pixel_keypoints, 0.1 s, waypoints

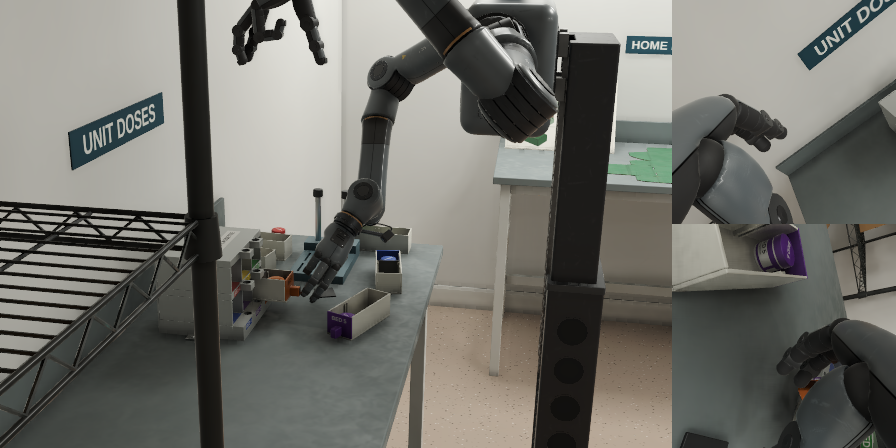R -45 133 1920, -54 77 35, -18 30 -94, 72, tips 17 3 124, 28 91 125, 6 91 124, -13 40 67. L -82 -256 1356, 0 95 31, 98 7 -20, 96, tips 17 13 122, 29 -106 123, 6 -107 125, -13 -40 67. Base. Camera 771, 0 -95 -31

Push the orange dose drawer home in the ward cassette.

R507529500481578502472603498t500500500i500500500m500501500r500500500 L444134500t500500500r500500500 B500500500
